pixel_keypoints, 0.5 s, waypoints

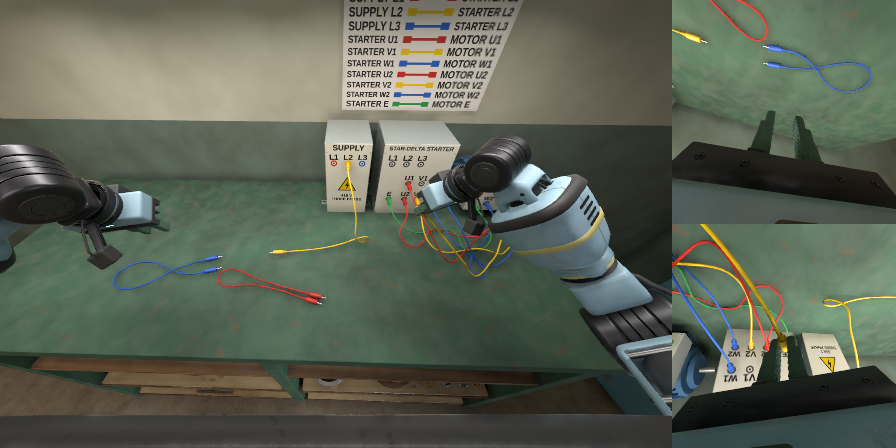R 211 -35 550, -20 29 94, -92 28 -28, 10. L -378 6 466, -9 25 96, -98 15 -14, 25. Base. Head 0 46. Camera 1347, 0 -70 -72

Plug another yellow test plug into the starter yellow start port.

R616419603597452581590452597 L267476500 B500500500
